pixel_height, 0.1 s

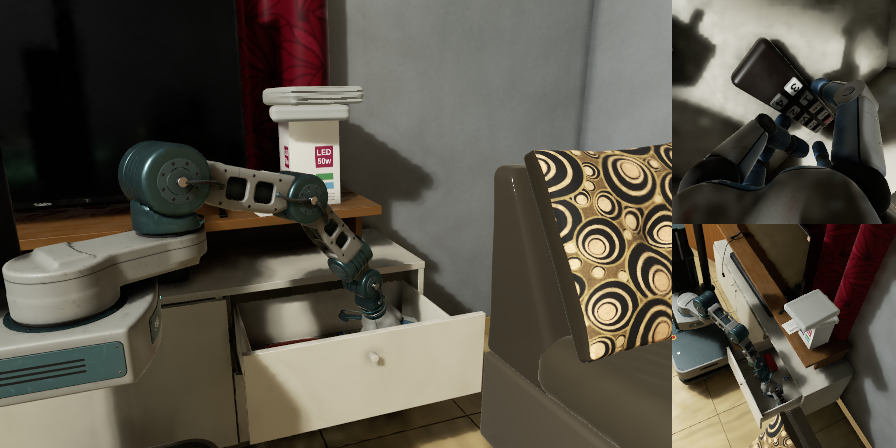R 135 642 1140, 32 89 33, 87 -41 27, 32, tips 0 28 121, 59 0 161, 0 79 158, 0 0 151. Camera 656, -1 25 97, 100 2 0

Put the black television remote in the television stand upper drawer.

R393353010500500500500t500500500i483500499m500500501r510500493
